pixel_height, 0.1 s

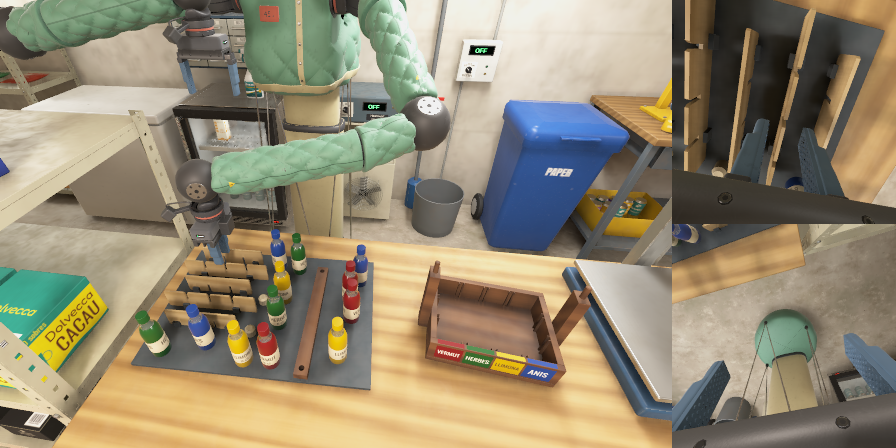R -312 245 856, 0 100 0, -98 0 18, 110. L -284 553 577, 0 100 0, 11 0 99, 30. Base. Camera 643, 0 62 78, 100 1 0

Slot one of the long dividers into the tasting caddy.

R213088398500500500500 L224263056 B500500500
